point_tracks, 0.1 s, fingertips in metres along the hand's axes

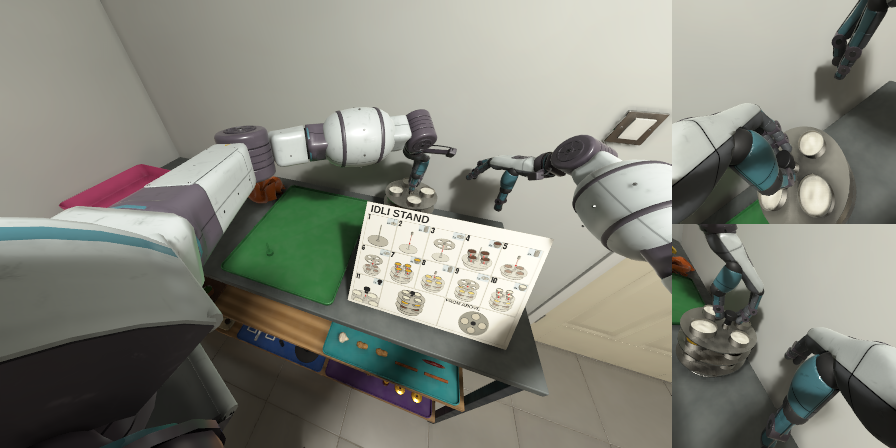R 500 -114 753, -6 57 82, -27 -80 54, 119, tips 21 -14 152, 30 130 154, 6 130 154. L 285 -151 823, -2 73 69, -44 61 -66, 26, tips 23 -34 153, 34 -81 154, 9 -79 154. Base. Head 42 43. Camera 629, 0 -73 -69
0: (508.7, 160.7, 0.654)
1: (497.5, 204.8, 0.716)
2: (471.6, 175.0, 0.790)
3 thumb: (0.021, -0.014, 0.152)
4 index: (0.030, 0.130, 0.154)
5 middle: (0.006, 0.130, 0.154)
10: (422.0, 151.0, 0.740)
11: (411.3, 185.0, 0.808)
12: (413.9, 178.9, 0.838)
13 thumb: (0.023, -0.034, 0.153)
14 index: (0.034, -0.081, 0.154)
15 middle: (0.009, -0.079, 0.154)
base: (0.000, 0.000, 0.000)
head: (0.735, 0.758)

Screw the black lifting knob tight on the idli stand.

0: (508.8, 160.7, 0.654)
1: (497.6, 204.8, 0.716)
2: (471.7, 174.9, 0.790)
5 middle: (0.006, 0.130, 0.155)
10: (421.2, 150.5, 0.741)
11: (410.1, 183.1, 0.816)
12: (414.9, 180.0, 0.831)
13 thumb: (0.022, -0.044, 0.151)
14 index: (0.033, -0.076, 0.153)
15 middle: (0.009, -0.075, 0.153)
head: (0.735, 0.757)
